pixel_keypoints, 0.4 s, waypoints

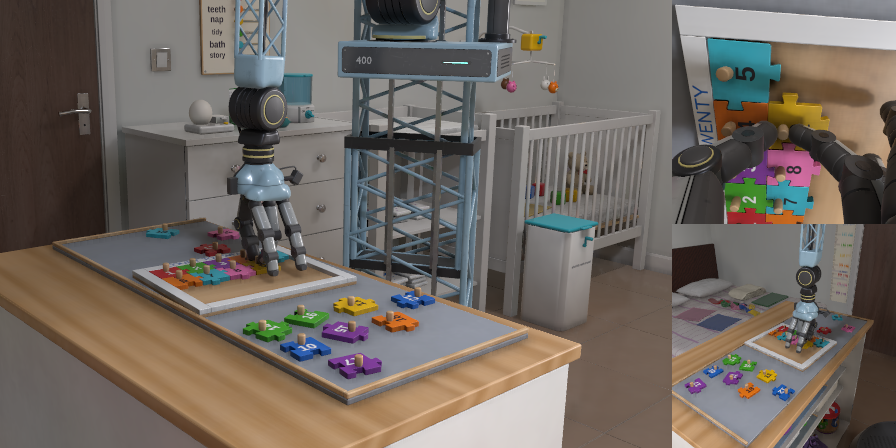R -149 54 1603, -2 97 24, 61 20 -77, 10, tips 0 -19 176, 30 99 175, 0 15 178, -30 95 176. Base. Camera 480, 1 -97 -24

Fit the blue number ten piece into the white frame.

R423431490417519493430526487t500495500i500516490m500507501r500517491 B500500500
